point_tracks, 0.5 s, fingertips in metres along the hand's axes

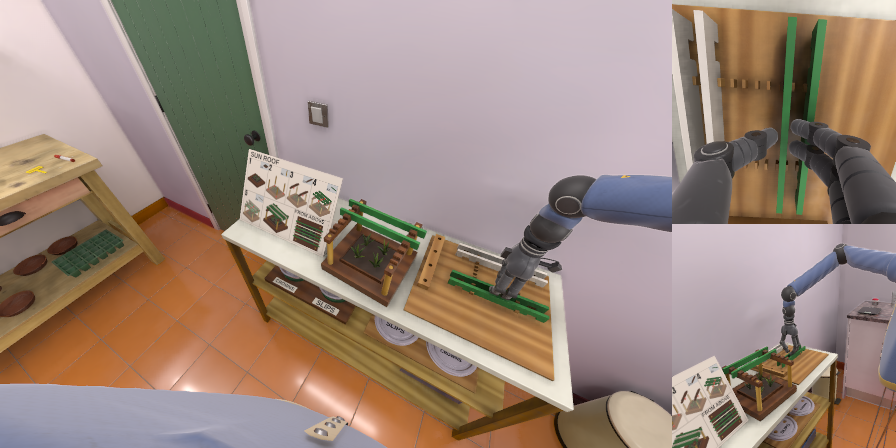R 517 193 785, 1 71 71, -49 62 -62, 15, tips 0 -20 177, 15 18 178, -15 18 178. Base. Camera 746, -1 -71 -70
0: (518.7, 261.4, 0.700)
1: (499.6, 280.0, 0.796)
2: (498.7, 288.6, 0.774)
3 thumb: (0.000, -0.020, 0.177)
4 index: (0.015, 0.018, 0.178)
5 middle: (-0.015, 0.018, 0.178)
base: (0.000, 0.000, 0.000)

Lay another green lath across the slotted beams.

0: (517.0, 263.6, 0.706)
1: (498.0, 283.6, 0.797)
2: (497.4, 288.5, 0.785)
3 thumb: (0.000, -0.007, 0.172)
4 index: (0.015, 0.007, 0.175)
5 middle: (-0.015, 0.007, 0.175)
